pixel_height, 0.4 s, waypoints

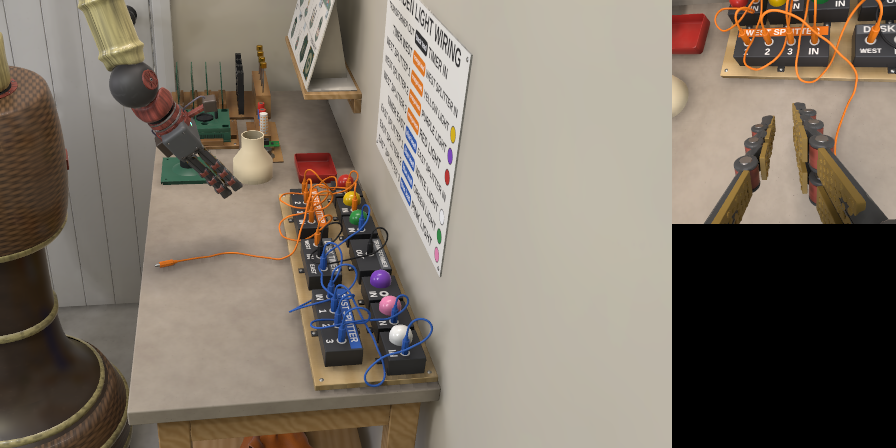R -184 697 1324, 52 81 29, 30 15 -94, 19. Base. Camera 831, 2 51 86, 100 -5 0

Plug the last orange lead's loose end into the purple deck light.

R186217092476482550500 B500500500
